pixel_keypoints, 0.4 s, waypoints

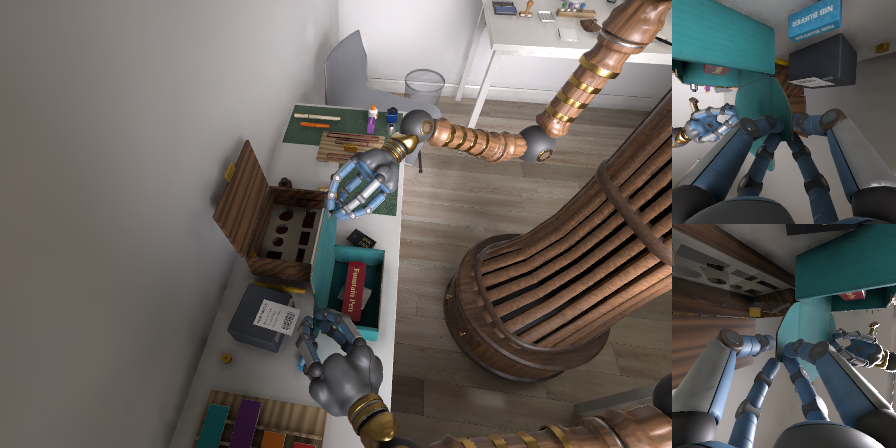R 8 -34 836, -68 73 -7, 30 18 -94, 23, tips 0 -31 179, 13 0 179, 0 12 180, -22 0 179. L -37 197 677, -44 -48 76, -49 84 24, 24, tips 0 24 179, 14 0 180, 1 -19 181, -16 0 180. Base. Camera 831, -2 -57 -82

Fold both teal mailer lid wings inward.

R536424501502477491504479510t500508496i486500493m500486493r512500494 L510723501478656496484643505t500484492i477500484m499524485r522500485 B500500500
